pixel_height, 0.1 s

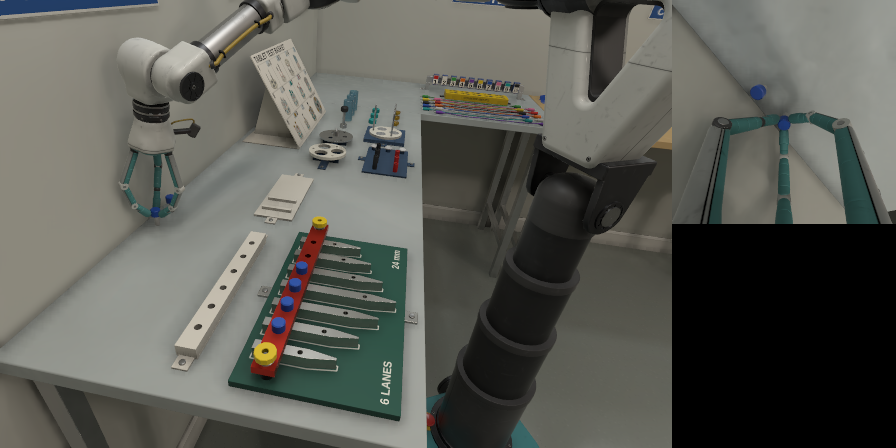R -349 434 697, -16 99 3, 23 6 -97, 15, tips 0 -14 198, 13 7 199, -12 7 199. Base. Camera 473, 4 54 84, 100 -7 0

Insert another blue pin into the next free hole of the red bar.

R154209039500500500485t500509497i488494496m512493496 B500500500
